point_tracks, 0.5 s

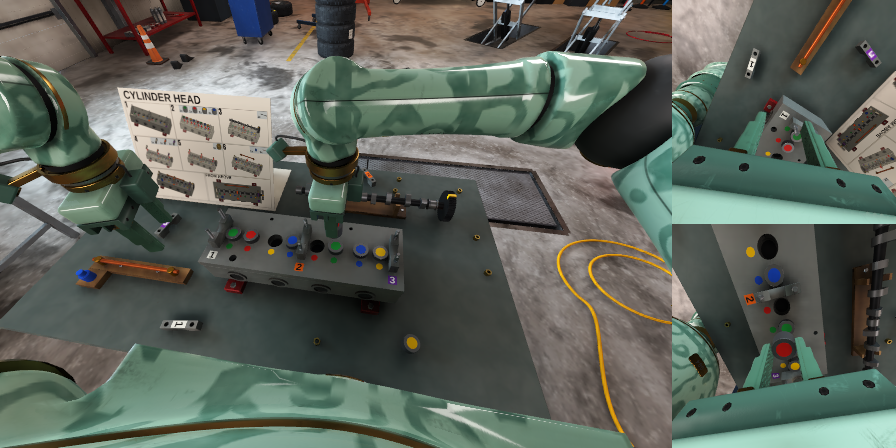R -4 -3 410, 1 60 80, 15 -79 59, 32. L -301 11 379, 0 59 80, -20 -79 58, 50. Base. Camera 528, 0 -59 -80
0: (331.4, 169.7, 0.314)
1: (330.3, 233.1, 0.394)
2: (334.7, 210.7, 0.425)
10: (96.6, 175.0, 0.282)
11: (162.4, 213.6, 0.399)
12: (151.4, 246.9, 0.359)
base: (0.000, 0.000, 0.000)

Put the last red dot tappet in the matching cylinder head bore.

0: (312.9, 193.5, 0.362)
1: (316.5, 238.5, 0.453)
2: (318.4, 230.4, 0.465)
10: (96.6, 175.1, 0.283)
11: (162.4, 213.7, 0.399)
12: (151.5, 247.0, 0.359)
